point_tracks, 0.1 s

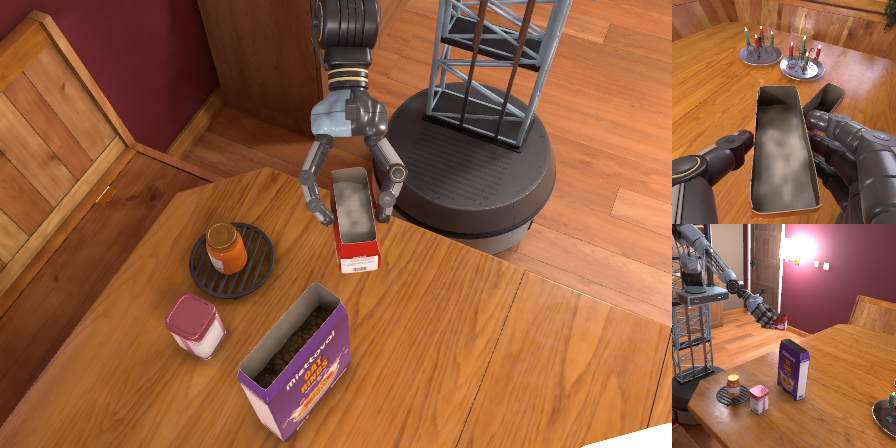R 23 -21 950, 2 100 4, -100 2 3, 62, tips 0 -47 176, 30 34 178, 0 38 178, -30 40 178. Camera 1962, -4 -52 -85
0: (348.3, 128.1, 0.945)
1: (377.6, 208.3, 0.949)
2: (322.7, 209.6, 0.952)
3: (0.000, -0.047, 0.176)
4: (0.030, 0.034, 0.178)
5: (0.000, 0.038, 0.178)
6: (-0.030, 0.040, 0.178)

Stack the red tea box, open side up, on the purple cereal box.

0: (338.3, 146.1, 0.912)
1: (355.1, 231.5, 0.914)
2: (308.9, 227.7, 0.920)
3: (0.000, -0.041, 0.175)
4: (0.030, 0.032, 0.177)
5: (0.000, 0.035, 0.177)
6: (-0.030, 0.039, 0.178)
